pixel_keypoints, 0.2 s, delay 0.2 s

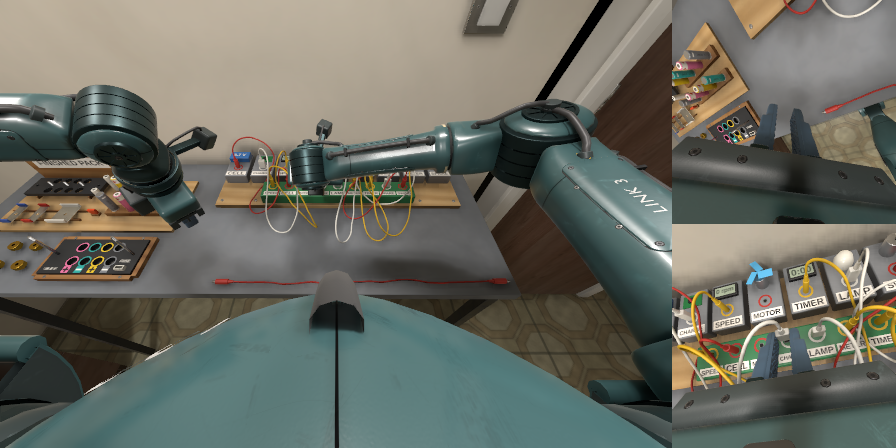R -41 -116 591, 1 -12 99, 100 0 0, 16. L -269 -16 427, -24 38 89, 65 74 -15, 19. Base. Head 0 52. Camera 475, 0 -62 -79

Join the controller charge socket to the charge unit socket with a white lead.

R480430523480435519488435519 L321430501 B500500500
